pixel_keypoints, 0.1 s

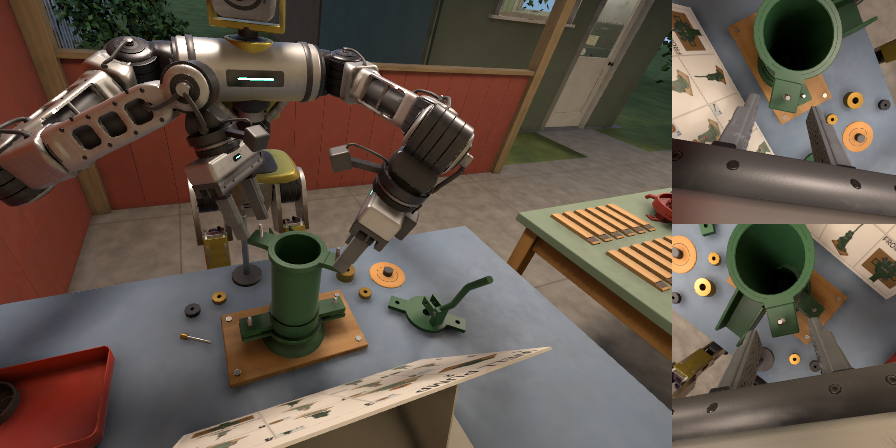R -136 -3 530, 25 85 47, -31 53 -79, 50. L 19 41 497, -45 65 62, 32 -53 79, 50. Base. Camera 570, 11 -80 -58

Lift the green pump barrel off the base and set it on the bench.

R391410522431494518409529520 L547472530512531524498573527 B500500500
